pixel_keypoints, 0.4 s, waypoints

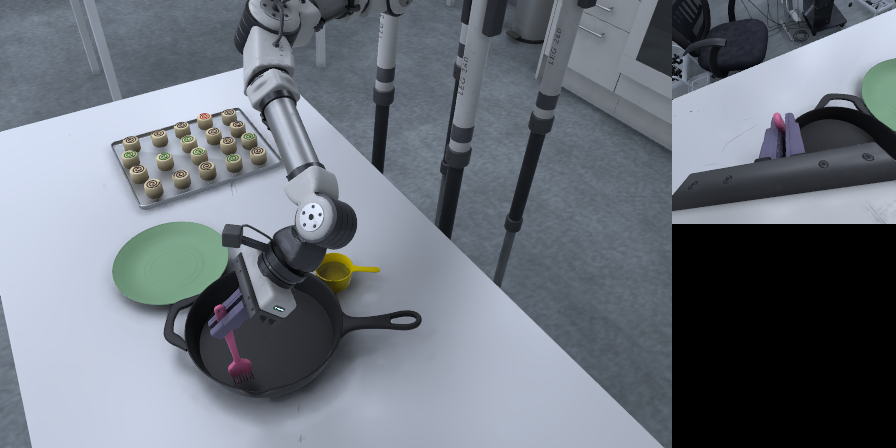R -166 146 837, -69 66 29, -33 -65 69, 6. Base. Camera 1590, 0 -73 -68

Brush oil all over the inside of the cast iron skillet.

R423531547373618547371603541 B500500500
